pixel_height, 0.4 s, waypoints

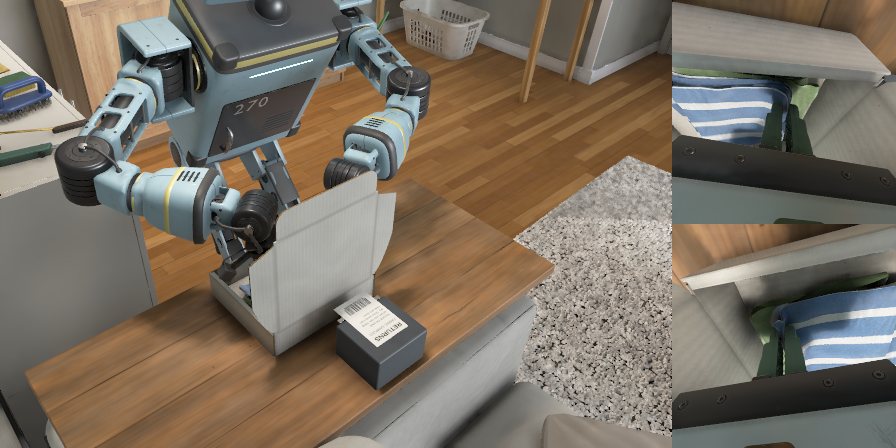R -66 824 803, 27 96 -6, -64 22 74, 5. L 5 822 867, -16 90 -41, 63 -22 -75, 7. Base. Camera 866, 2 62 79, 100 -3 0

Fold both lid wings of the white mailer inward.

R295309042485500487515 L333285044484500487514 B499500500
